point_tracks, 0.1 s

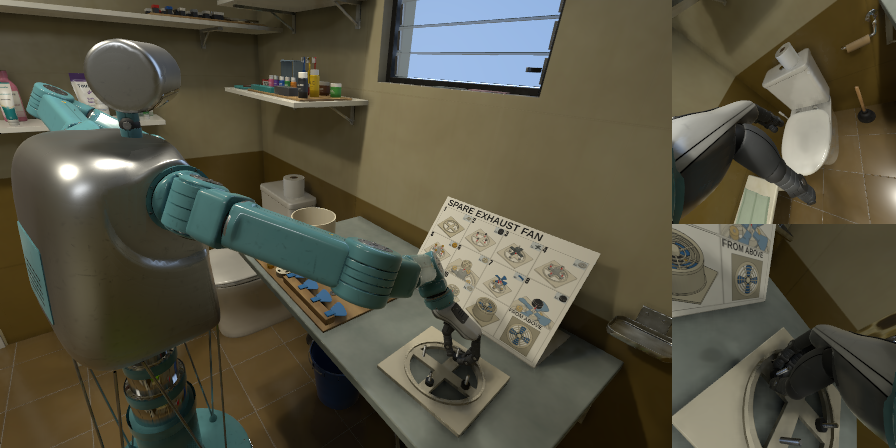R 281 303 798, -3 91 42, 78 29 -56, 12, tips 14 33 124, 24 61 126, 6 59 125. L -559 -111 1297, -4 91 42, -28 40 -87, 96, tips 15 12 123, 21 -106 124, 4 -106 125. Base. Camera 627, 4 -91 -42
0: (466.1, 312.3, 0.748)
1: (449.4, 350.0, 0.807)
2: (462.9, 357.0, 0.789)
3: (0.014, 0.033, 0.124)
4: (0.024, 0.061, 0.126)
5: (0.006, 0.059, 0.125)
10: (182.2, 162.5, 1.246)
11: (176.4, 198.8, 1.246)
12: (196.7, 188.9, 1.347)
13: (0.015, 0.012, 0.123)
14: (0.021, -0.106, 0.124)
15: (0.004, -0.106, 0.125)
base: (0.000, 0.000, 0.000)

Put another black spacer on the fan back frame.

0: (467.4, 305.7, 0.740)
1: (449.8, 344.0, 0.800)
2: (464.7, 351.5, 0.781)
3: (0.014, 0.031, 0.124)
4: (0.024, 0.062, 0.126)
5: (0.006, 0.061, 0.125)
10: (182.2, 162.5, 1.246)
11: (176.5, 198.8, 1.246)
12: (196.7, 188.9, 1.347)
